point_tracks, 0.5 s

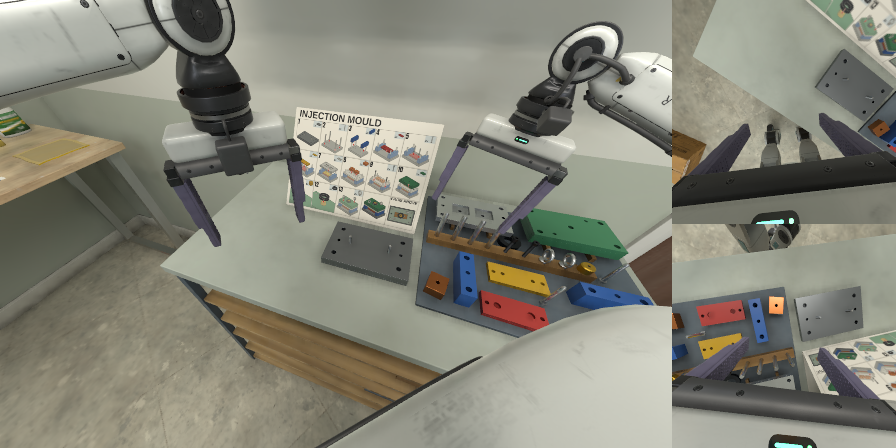R 276 -31 463, -16 72 67, -78 -51 36, 128. L -128 1 376, 0 71 70, 92 -28 28, 128. Base. Camera 488, 0 -71 -70
0: (508.3, 154.0, 0.382)
1: (506.2, 226.5, 0.436)
2: (434.9, 191.2, 0.490)
10: (236.5, 157.8, 0.291)
11: (301.0, 211.7, 0.396)
12: (211.2, 236.4, 0.355)
base: (0.000, 0.000, 0.000)

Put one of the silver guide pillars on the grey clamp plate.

0: (487.3, 151.5, 0.402)
1: (492.9, 221.7, 0.449)
2: (426.3, 188.6, 0.519)
10: (236.5, 158.0, 0.291)
11: (301.0, 211.8, 0.397)
12: (211.2, 236.5, 0.355)
